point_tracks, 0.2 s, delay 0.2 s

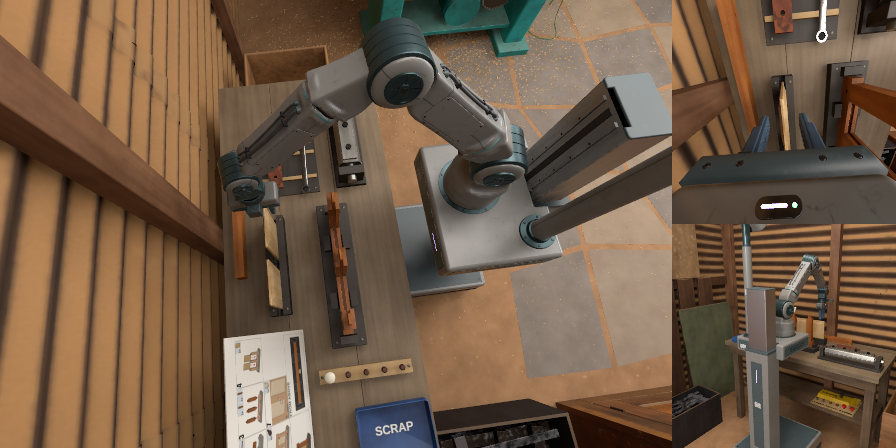R -189 -35 894, 0 29 96, 99 -13 3, 42. Base. Camera 1072, 0 -29 -96
0: (250.4, 191.8, 0.779)
1: (249.4, 210.7, 0.893)
2: (273.5, 207.7, 0.895)
base: (0.000, 0.000, 0.000)

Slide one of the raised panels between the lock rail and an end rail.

0: (255.9, 212.8, 0.827)
1: (254.4, 228.4, 0.941)
2: (277.2, 225.5, 0.943)
